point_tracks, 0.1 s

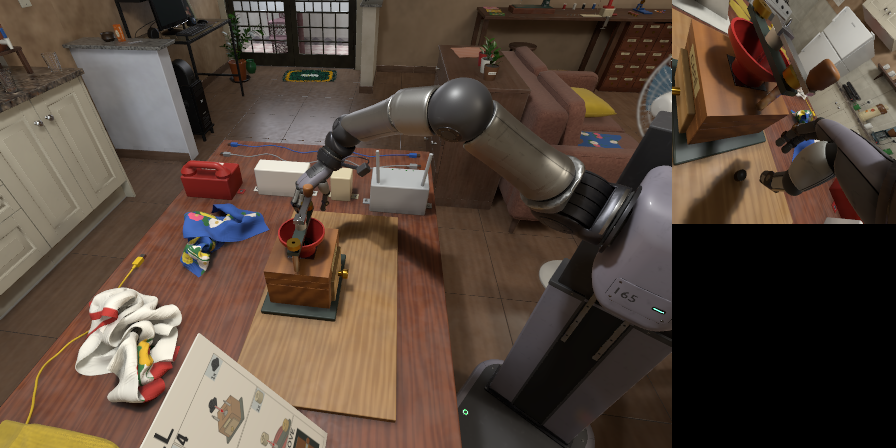R -54 -35 840, 1 77 63, -92 27 -30, 36, tips 13 15 105, 20 63 105, 6 64 106, -8 34 55. Base. Camera 1501, -1 -76 -65
0: (309.2, 164.4, 0.764)
1: (323.1, 205.6, 0.848)
2: (301.2, 211.6, 0.831)
3: (0.013, 0.015, 0.105)
4: (0.020, 0.063, 0.105)
5: (0.006, 0.064, 0.106)
6: (-0.008, 0.034, 0.055)
base: (0.000, 0.000, 0.000)

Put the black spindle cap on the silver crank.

0: (311.2, 185.4, 0.805)
1: (323.9, 222.1, 0.891)
2: (303.6, 228.8, 0.872)
